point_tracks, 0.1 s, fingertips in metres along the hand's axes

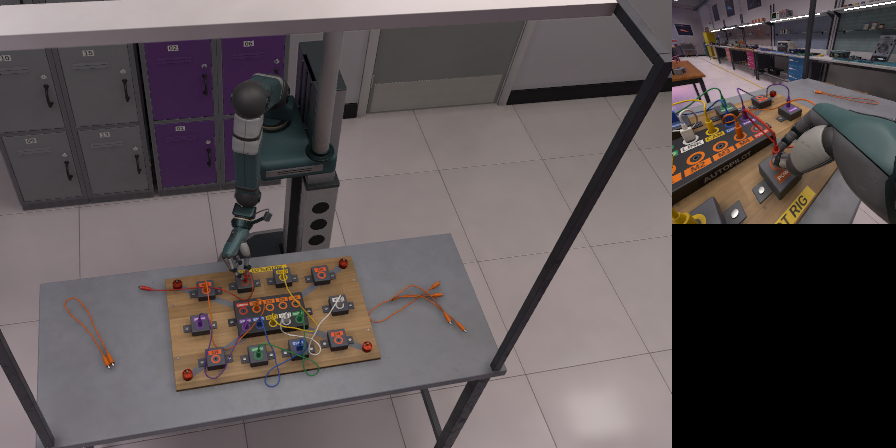R -271 150 2150, 32 90 29, -74 43 -52, 0, tips 13 38 124, 16 58 125, 7 45 63. Base. Camera 1846, 10 -63 -77
0: (228.9, 237.2, 2.115)
1: (246.2, 271.9, 2.155)
2: (240.8, 275.1, 2.145)
3 thumb: (0.013, 0.038, 0.124)
4 index: (0.016, 0.058, 0.125)
5 middle: (0.007, 0.045, 0.063)
base: (0.000, 0.000, 0.000)

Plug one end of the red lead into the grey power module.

0: (228.2, 237.6, 2.116)
1: (245.6, 272.2, 2.157)
2: (240.1, 275.4, 2.147)
3 thumb: (0.015, 0.052, 0.119)
4 index: (0.018, 0.044, 0.120)
5 middle: (0.006, 0.045, 0.063)
